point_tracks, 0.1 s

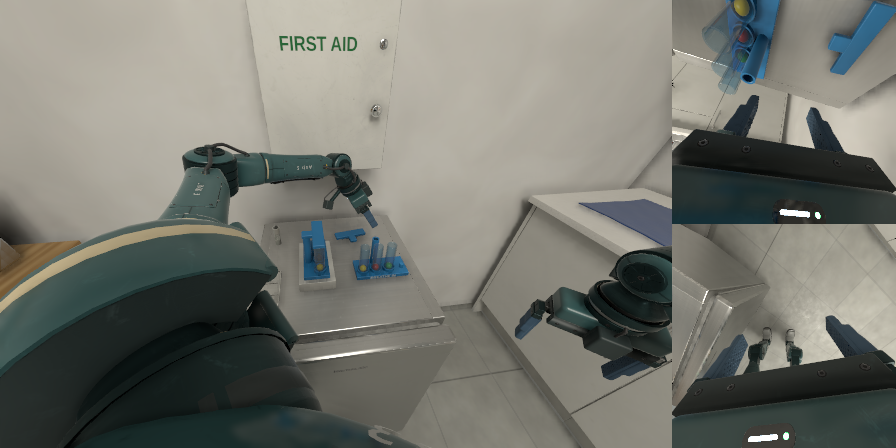R 395 219 391, 5 77 63, 84 31 -45, 110. L 106 -23 719, 49 64 59, -23 -56 80, 68. Base. Head 51 36. Camera 1411, 0 -81 -58
0: (612.1, 312.7, 0.315)
1: (517.0, 328.9, 0.420)
2: (613.8, 371.4, 0.361)
10: (351.2, 188.5, 0.649)
11: (363.5, 208.9, 0.754)
12: (373.0, 223.4, 0.684)
base: (0.000, 0.000, 0.000)
head: (0.890, 0.620)

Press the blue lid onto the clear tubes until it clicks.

0: (612.0, 312.7, 0.315)
1: (516.9, 328.9, 0.420)
2: (613.8, 371.4, 0.361)
10: (345.4, 195.7, 0.697)
11: (356.3, 211.9, 0.813)
12: (367.4, 229.5, 0.726)
